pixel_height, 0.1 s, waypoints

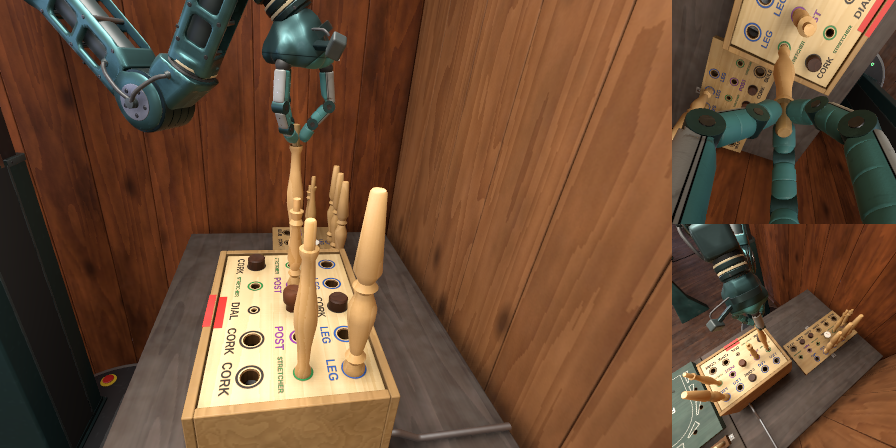R -52 111 538, 0 100 0, -100 0 -9, 6, tips 0 -11 152, 9 5 152, -10 6 152. Base. Camera 557, 3 44 90, 100 -8 0

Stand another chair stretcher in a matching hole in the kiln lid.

R294137436500498499501t500517490i478488484m522487484 B500500500
